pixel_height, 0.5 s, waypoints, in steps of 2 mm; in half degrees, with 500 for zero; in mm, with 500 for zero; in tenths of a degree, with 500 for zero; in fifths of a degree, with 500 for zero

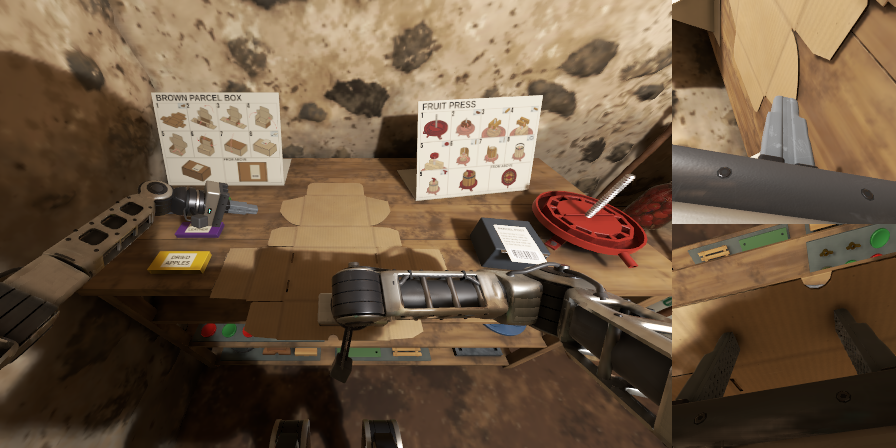R 28 466 191, 1 96 26, -100 1 1, 85. L -231 410 467, 78 49 38, -49 86 -12, 0. Base. Head 0 45. Camera 1281, 0 71 71, 100 0 0

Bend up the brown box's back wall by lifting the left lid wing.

R348321390499499501501 L256207435501496470500 B500500500
